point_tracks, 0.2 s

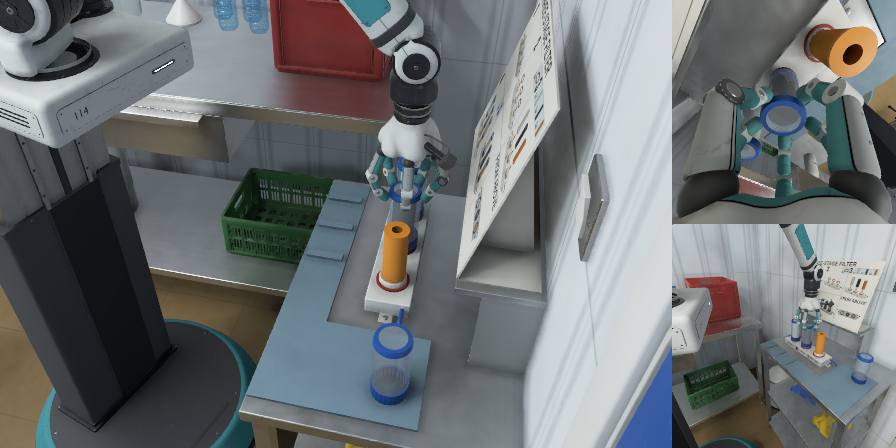R 122 -59 1063, 1 76 65, -92 -25 31, 56, tips 0 -35 147, 35 -11 147, 21 29 147, -21 30 147, -35 -11 147. Base. Camera 807, -1 -76 -65
0: (409.5, 130.5, 0.985)
1: (425.5, 194.6, 1.051)
2: (384.3, 184.3, 1.075)
3: (0.000, -0.035, 0.147)
4: (0.035, -0.011, 0.147)
5: (0.021, 0.029, 0.147)
6: (-0.021, 0.030, 0.147)
7: (-0.035, -0.011, 0.147)
base: (0.000, 0.000, 0.000)

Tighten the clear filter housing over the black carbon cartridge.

0: (409.6, 130.5, 0.986)
1: (420.2, 195.0, 1.051)
2: (389.5, 183.9, 1.076)
3: (0.000, -0.031, 0.145)
4: (0.029, -0.009, 0.145)
5: (0.017, 0.024, 0.145)
6: (-0.017, 0.024, 0.145)
7: (-0.028, -0.009, 0.145)
